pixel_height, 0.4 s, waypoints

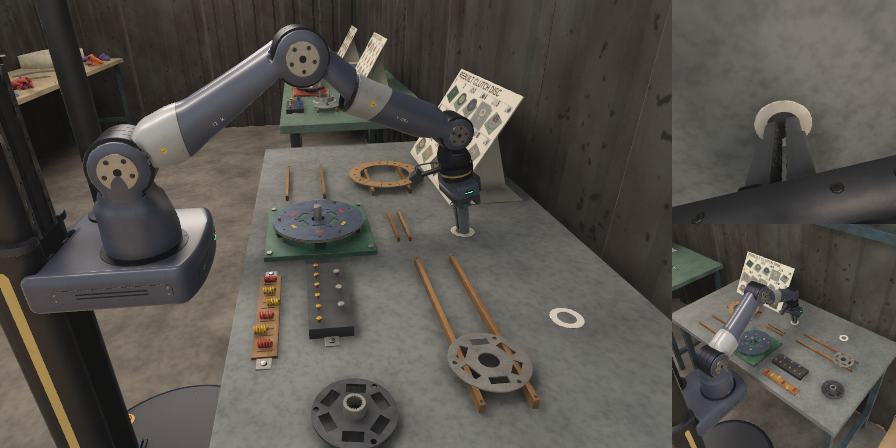R 269 480 917, 20 98 4, -19 0 98, 7. Base. Camera 498, -1 46 89, 100 3 0

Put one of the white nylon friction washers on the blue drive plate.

R462217033498509518553 B500500500
